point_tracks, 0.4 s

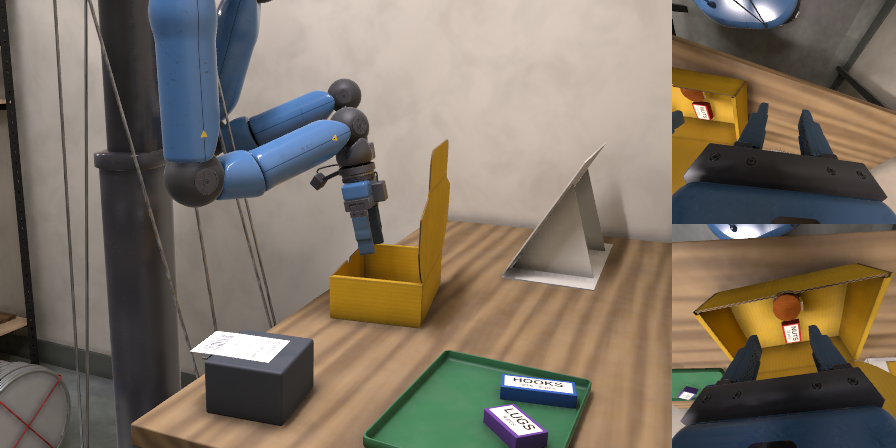R 68 36 1328, 19 97 17, 28 -22 93, 67. L 54 -64 1557, 16 97 18, 28 -22 93, 44. Base. Camera 454, 1 -97 -23
0: (358.5, 180.6, 1.308)
1: (364.8, 247.4, 1.287)
2: (375.3, 236.3, 1.369)
10: (350.7, 141.7, 1.536)
11: (362.4, 192.1, 1.587)
12: (355.3, 197.2, 1.528)
base: (0.000, 0.000, 0.000)

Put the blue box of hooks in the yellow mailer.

0: (348.5, 182.6, 1.222)
1: (354.5, 254.6, 1.198)
2: (367.1, 241.9, 1.285)
10: (350.5, 141.5, 1.535)
11: (362.2, 191.9, 1.586)
12: (355.2, 197.0, 1.527)
